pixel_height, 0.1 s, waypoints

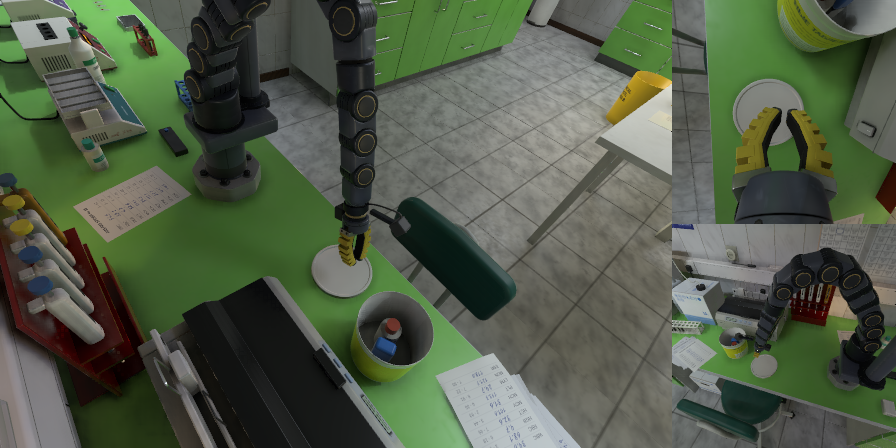R 101 542 382, 11 94 -33, -74 -14 -66, 7. Camera 644, 9 76 64, 99 -12 0

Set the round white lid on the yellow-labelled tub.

R347250090499487501493
